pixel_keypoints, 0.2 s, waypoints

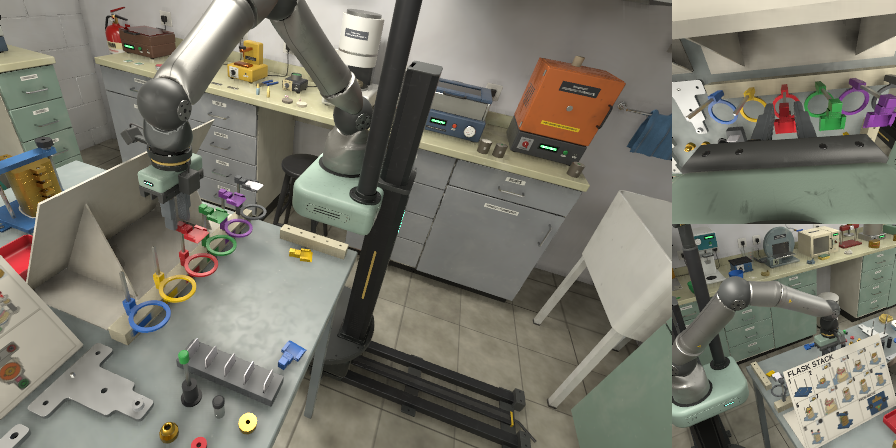R -308 -11 681, -17 79 58, 32 -51 80, 26. Base. Camera 591, 14 -80 -58

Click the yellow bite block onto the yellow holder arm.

R337378468335474471351458473 B500500500
